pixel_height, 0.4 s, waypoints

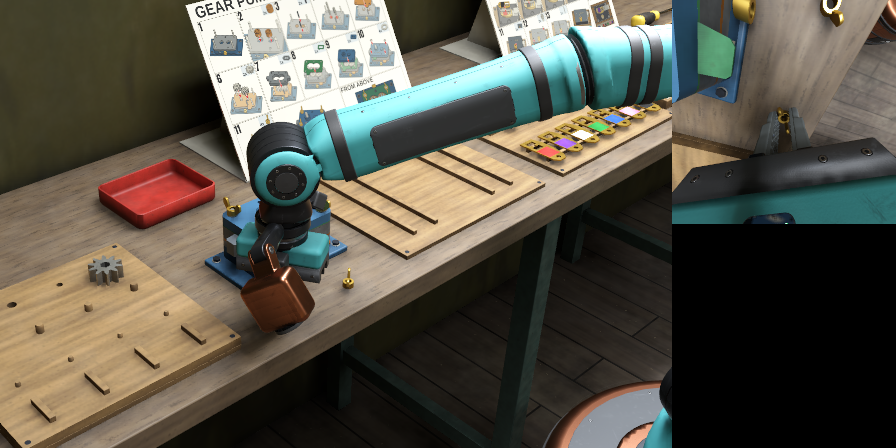R -48 782 1035, 0 100 0, 97 0 -25, 16. Camera 795, 2 53 85, 100 -3 0

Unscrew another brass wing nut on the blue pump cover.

R282308019500500500516
